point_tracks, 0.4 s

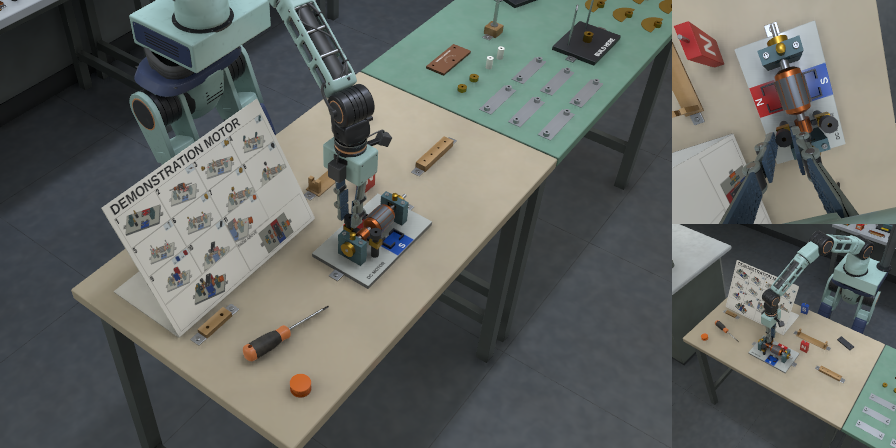R 29 -21 1732, 0 71 71, 76 46 -47, 24. Base. Camera 1301, 0 -71 -71
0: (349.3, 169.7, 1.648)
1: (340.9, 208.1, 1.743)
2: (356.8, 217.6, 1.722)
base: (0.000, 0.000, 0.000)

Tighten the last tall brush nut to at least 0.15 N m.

0: (349.7, 169.6, 1.648)
1: (349.1, 209.5, 1.739)
2: (348.5, 216.2, 1.725)
